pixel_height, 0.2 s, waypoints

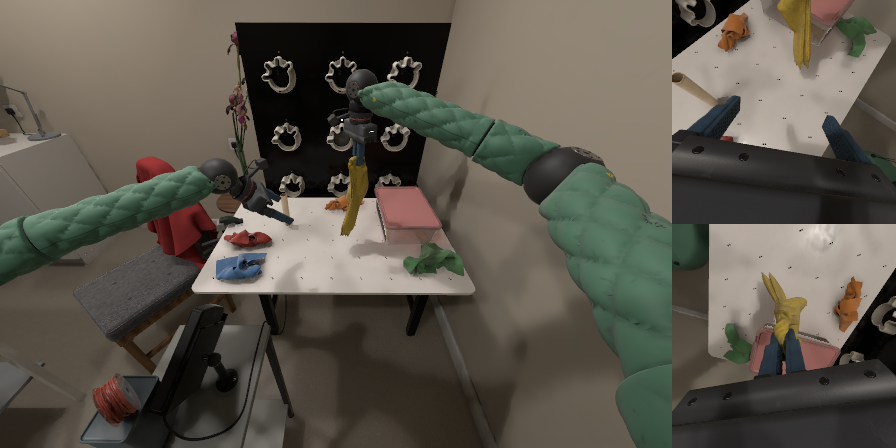R 72 306 753, 1 100 0, -51 0 86, 6. L -165 411 630, 59 71 39, 46 10 -88, 110. Base. Head 2 36. Camera 638, 0 60 80, 100 0 0

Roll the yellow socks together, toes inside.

R357160333500502501501 L282208226500501499497 E500500
